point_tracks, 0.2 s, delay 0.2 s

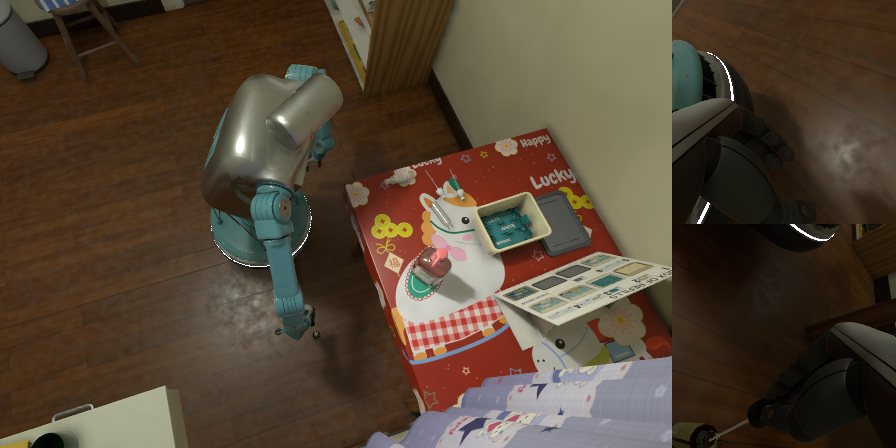R -110 408 1797, 21 54 81, 16 -84 52, 5, tips 15 36 124, 21 55 126, 4 56 125. L -112 -281 2088, 22 36 91, 97 -15 -17, 42, tips 15 -18 124, 21 -75 125, 4 -75 125. Base. Camera 2061, 3 -38 -93
0: (301.2, 308.7, 1.699)
1: (308.4, 322.3, 1.791)
2: (309.6, 316.7, 1.804)
3: (0.015, 0.036, 0.124)
4: (0.021, 0.055, 0.126)
5: (0.004, 0.056, 0.125)
10: (305.4, 153.4, 1.979)
11: (318.4, 164.6, 2.083)
12: (306.1, 166.8, 2.093)
13: (0.015, -0.018, 0.124)
14: (0.021, -0.075, 0.125)
15: (0.004, -0.075, 0.125)
base: (0.000, 0.000, 0.000)

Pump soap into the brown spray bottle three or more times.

0: (302.6, 311.9, 1.692)
1: (309.6, 324.2, 1.787)
2: (310.8, 319.6, 1.796)
3: (0.016, 0.048, 0.120)
4: (0.020, 0.045, 0.123)
5: (0.005, 0.049, 0.122)
10: (305.4, 153.4, 1.979)
11: (318.4, 164.7, 2.083)
12: (306.1, 166.9, 2.093)
